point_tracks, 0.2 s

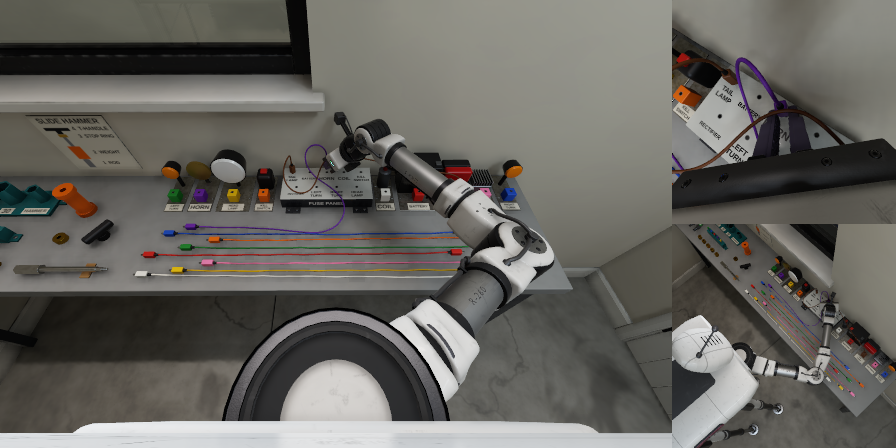R -18 -179 815, -45 7 89, 71 -58 40, 13. Base. Head 0 55. Camera 1449, 0 -57 -82
0: (348.7, 150.2, 0.708)
1: (324.8, 165.3, 0.809)
2: (332.7, 159.9, 0.822)
base: (0.000, 0.000, 0.000)
head: (0.000, 0.959)

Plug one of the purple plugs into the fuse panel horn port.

0: (348.6, 151.1, 0.713)
1: (326.5, 164.9, 0.816)
2: (331.2, 161.6, 0.824)
head: (-0.002, 0.959)
